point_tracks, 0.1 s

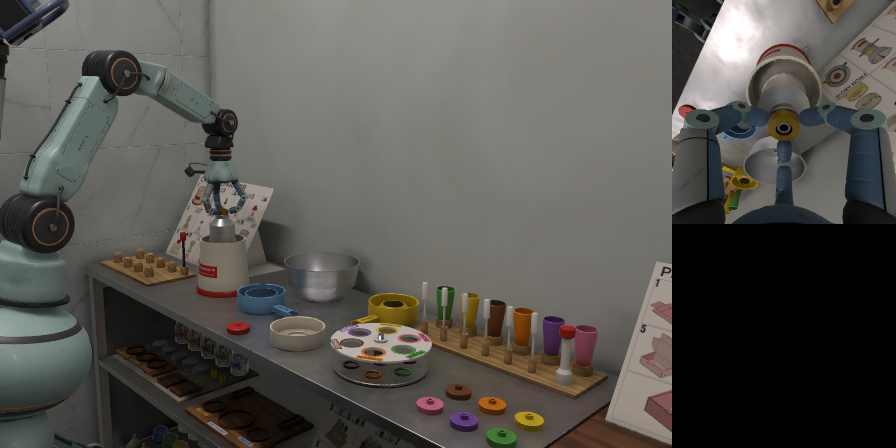R -318 -30 1814, -1 98 21, 57 -16 80, 38, tips 0 -27 132, 23 14 133, -23 14 133. Base. Camera 567, 1 -98 -20
0: (220.1, 169.3, 1.789)
1: (213.8, 213.7, 1.791)
2: (228.6, 210.6, 1.837)
3: (0.000, -0.027, 0.132)
4: (0.023, 0.014, 0.133)
5: (-0.023, 0.014, 0.133)
base: (0.000, 0.000, 0.000)

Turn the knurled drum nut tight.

0: (220.1, 169.4, 1.789)
1: (217.8, 214.1, 1.786)
2: (224.7, 210.2, 1.841)
